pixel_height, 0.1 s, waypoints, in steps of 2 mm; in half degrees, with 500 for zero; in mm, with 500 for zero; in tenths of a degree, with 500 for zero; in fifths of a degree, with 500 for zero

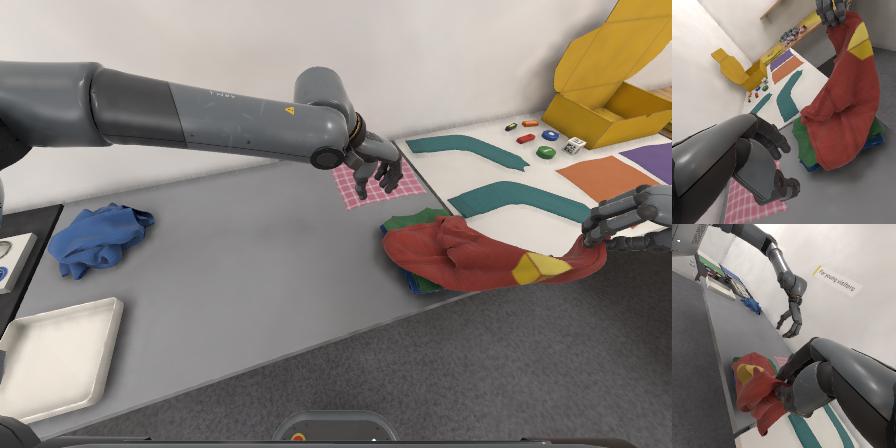R 410 337 246, -28 94 18, -82 -33 46, 0, tips 17 43 121, 25 60 125, 6 58 125, -13 53 122. L 79 372 405, 0 100 1, -89 1 -46, 38, tips 17 -20 124, 26 -74 125, 6 -74 124, -15 -74 121. Base. Head 0 50. Camera 1333, 0 77 64, 100 0 0

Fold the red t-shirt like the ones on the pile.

R611252497499500500500t505526486i498477490m500489495r500499499 L374188480500500500499t500500500i500500500m500500500r500500500 B500500500 E503500
